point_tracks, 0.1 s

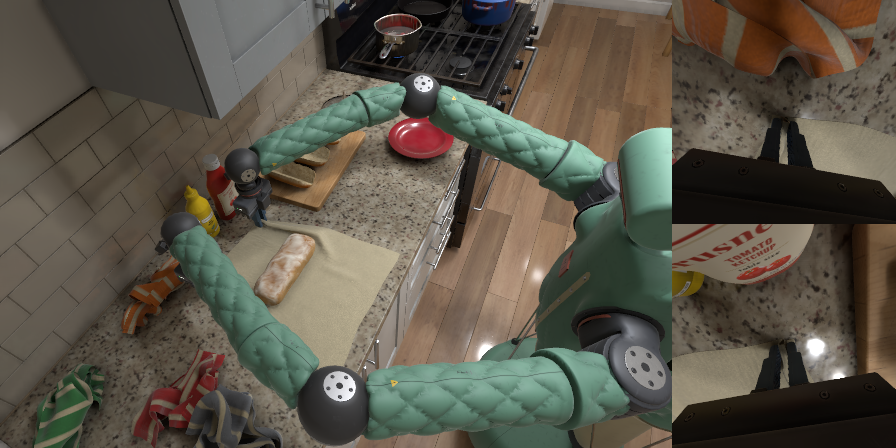R -214 -10 1230, 8 64 76, 46 -70 54, 11. L -319 151 1107, 8 64 77, 47 -70 54, 11. Base. Camera 1366, -8 -64 -76
0: (249.9, 190.0, 1.138)
1: (256.5, 223.4, 1.222)
2: (262.5, 215.7, 1.238)
10: (194.5, 254.7, 1.015)
11: (213.7, 277.4, 1.115)
12: (206.2, 286.8, 1.099)
base: (0.000, 0.000, 0.000)

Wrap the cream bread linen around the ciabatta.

0: (250.9, 188.6, 1.131)
1: (256.6, 221.3, 1.217)
2: (262.0, 214.6, 1.231)
10: (195.5, 253.9, 1.009)
11: (212.9, 276.9, 1.109)
12: (206.3, 285.0, 1.095)
